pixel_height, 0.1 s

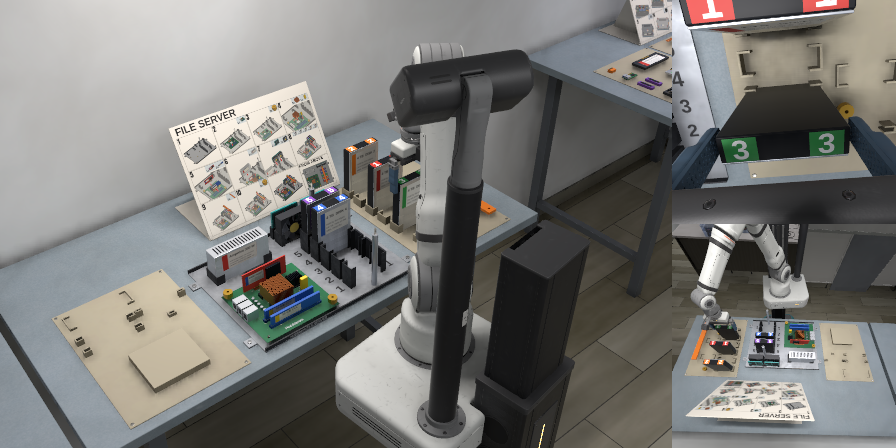R 177 1072 1639, 0 100 0, 79 0 62, 110. Base. Camera 1208, -1 59 80, 100 1 0

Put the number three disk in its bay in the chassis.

R411179134500500500460 B500500500
